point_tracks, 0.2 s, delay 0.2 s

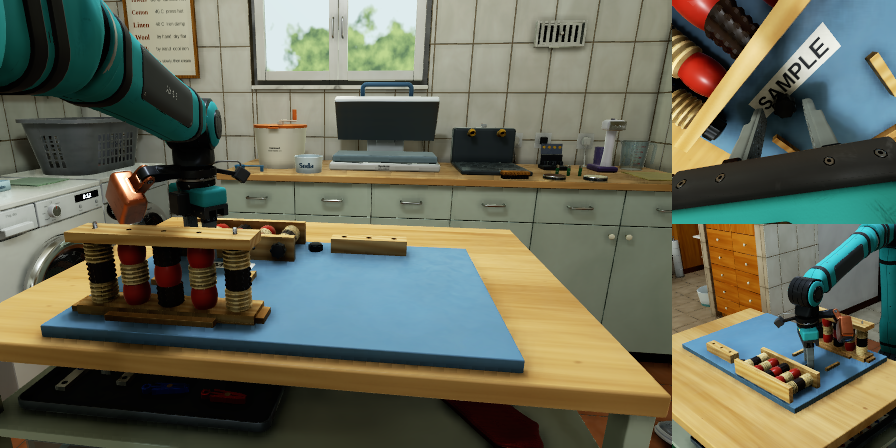R -241 50 762, -1 96 27, 76 18 -63, 44. Camera 1180, 0 -96 -26
0: (195.6, 184.6, 0.730)
1: (191.3, 246.8, 0.782)
2: (211.1, 254.5, 0.742)

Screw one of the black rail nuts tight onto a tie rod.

0: (196.3, 193.9, 0.734)
1: (192.0, 255.1, 0.786)
2: (211.7, 263.3, 0.746)
